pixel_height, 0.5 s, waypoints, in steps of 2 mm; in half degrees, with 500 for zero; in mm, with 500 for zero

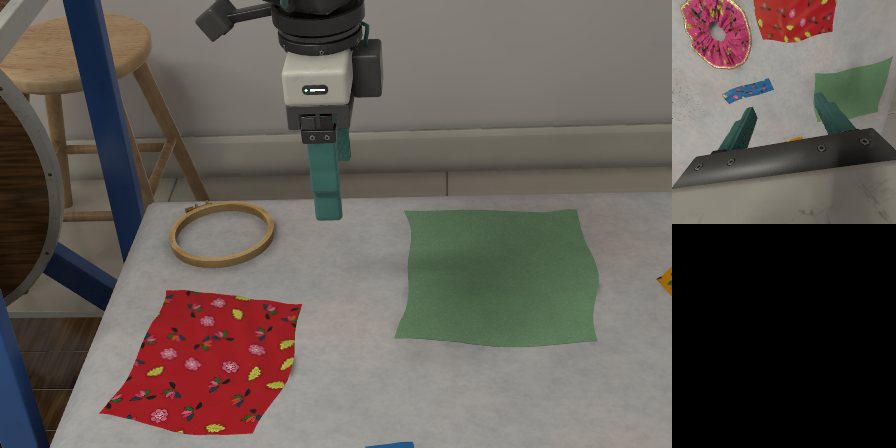R -39 465 760, 0 100 0, 8 0 100, 81. Camera 1251, -4 56 83, 100 8 0

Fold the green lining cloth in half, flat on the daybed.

R447193363500502500453
